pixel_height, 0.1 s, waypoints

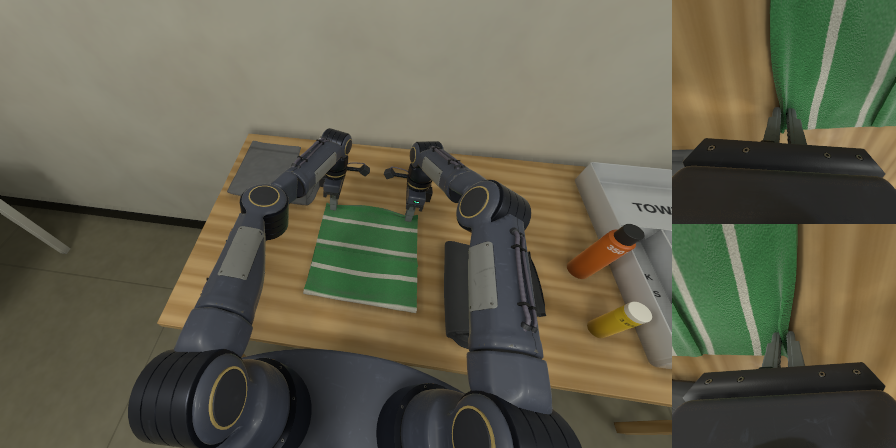R 229 767 566, -4 99 -17, 18 17 97, 8. L -7 767 611, -3 99 -16, -19 -17 -97, 9. Base. Head 8 55. Camera 781, 0 82 57, 100 0 0

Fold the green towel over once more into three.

R408215012500500500499 L333204012500500500499 B500500500 E499500
